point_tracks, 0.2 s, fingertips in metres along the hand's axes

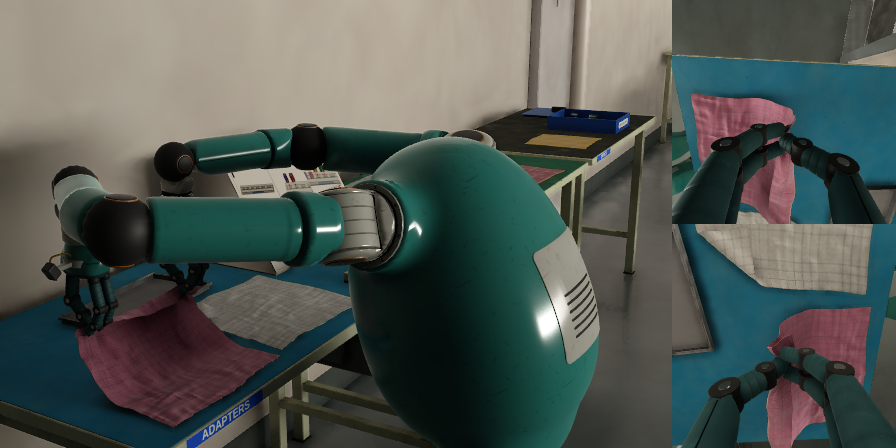R -284 113 1618, 3 96 27, 86 11 -49, 0, tips 0 -4 142, 12 4 145, -12 5 145. L -408 167 1439, 3 96 28, -85 -12 50, 0, tips 0 4 142, 12 -7 145, -12 -6 145. Base. Camera 1481, -2 -96 -28
0: (178.3, 221.9, 1.586)
1: (179.4, 282.7, 1.623)
2: (187.7, 284.2, 1.613)
3 thumb: (0.000, -0.004, 0.142)
4 index: (0.012, 0.004, 0.145)
5 middle: (-0.012, 0.005, 0.145)
10: (82.6, 254.9, 1.405)
11: (86.1, 322.2, 1.444)
12: (94.6, 324.4, 1.434)
13 thumb: (0.000, 0.004, 0.142)
14 index: (0.012, -0.007, 0.145)
15 middle: (-0.012, -0.006, 0.145)
base: (0.000, 0.000, 0.000)

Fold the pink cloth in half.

0: (169.6, 230.0, 1.602)
1: (170.5, 290.0, 1.639)
2: (178.6, 291.6, 1.630)
3 thumb: (0.000, 0.012, 0.133)
4 index: (0.012, -0.009, 0.138)
5 middle: (-0.012, -0.010, 0.138)
10: (74.7, 263.4, 1.422)
11: (77.8, 329.7, 1.461)
12: (86.2, 331.9, 1.451)
13 thumb: (0.000, -0.012, 0.133)
14 index: (0.012, 0.008, 0.138)
15 middle: (-0.012, 0.009, 0.138)
